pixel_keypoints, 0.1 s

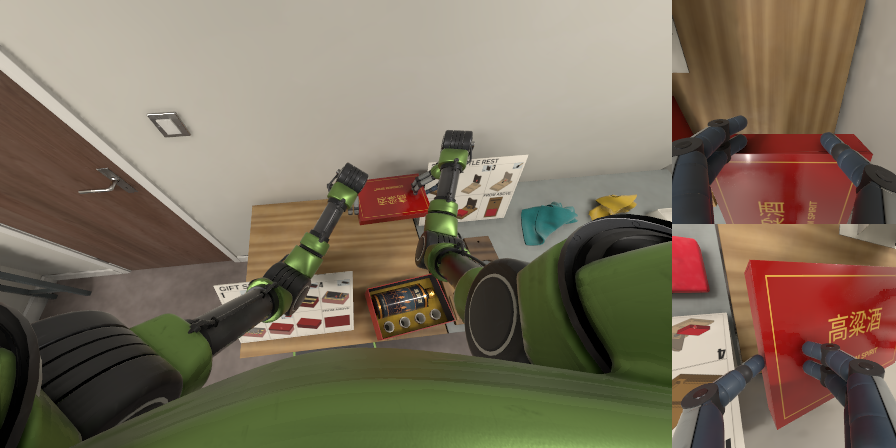R 334 -130 883, -41 48 77, -90 -8 -43, 40, tips 0 -29 146, 12 28 146, -12 28 147. L 64 -88 876, 10 46 89, -3 -89 46, 80, tips 0 49 145, 12 -48 146, -12 -48 147. Base. Camera 1727, 0 -47 -88

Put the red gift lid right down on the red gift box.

R607419500587451496579447503t500508498i500500500m500500500 L515436499516451496517479502t500500501i500500500m500500500 B499500500
